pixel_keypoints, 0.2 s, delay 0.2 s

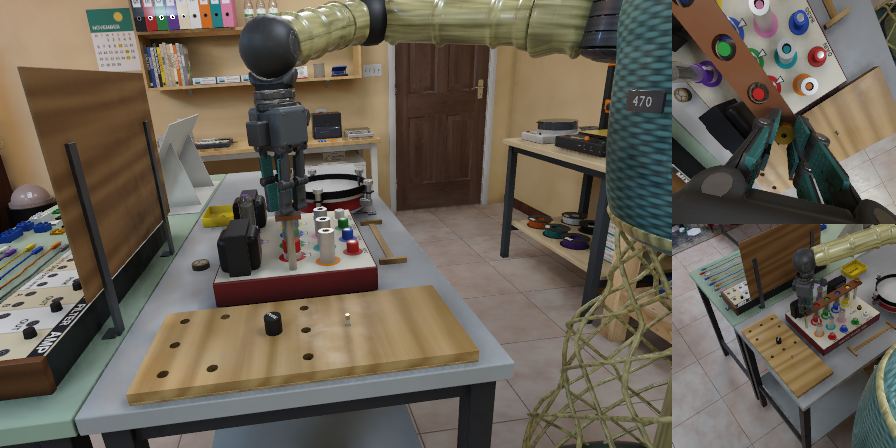R -82 -40 679, 6 94 33, 71 19 -68, 21. Base. Camera 361, -6 -94 -33

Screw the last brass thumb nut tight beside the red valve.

R441353501451459506447469497 B500500500
